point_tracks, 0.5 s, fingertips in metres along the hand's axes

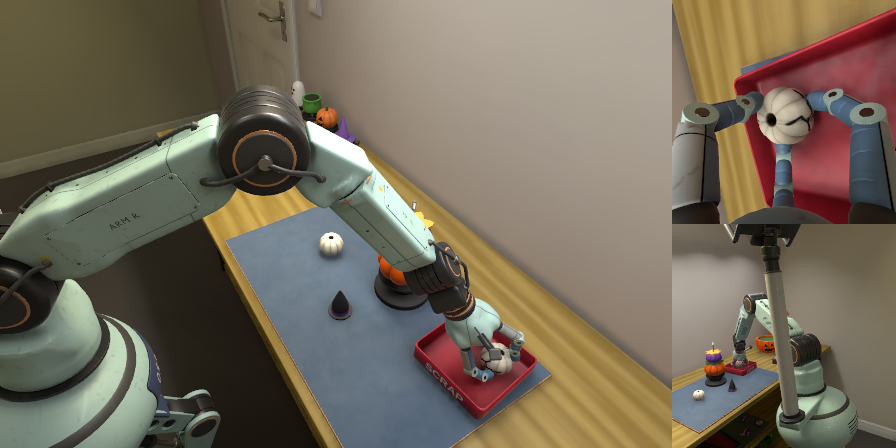R 300 249 776, 58 70 42, -78 32 55, 49, tips 0 -30 147, 28 17 146, -29 17 146. Base. Camera 746, -1 -75 -66
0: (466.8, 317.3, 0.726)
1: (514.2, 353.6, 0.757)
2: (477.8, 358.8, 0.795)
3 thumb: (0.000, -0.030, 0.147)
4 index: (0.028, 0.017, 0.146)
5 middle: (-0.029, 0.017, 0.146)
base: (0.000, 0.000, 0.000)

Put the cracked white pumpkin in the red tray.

0: (466.8, 317.4, 0.726)
1: (520.0, 352.9, 0.752)
2: (472.5, 359.6, 0.801)
3 thumb: (0.000, -0.043, 0.147)
4 index: (0.037, 0.022, 0.146)
5 middle: (-0.038, 0.022, 0.147)
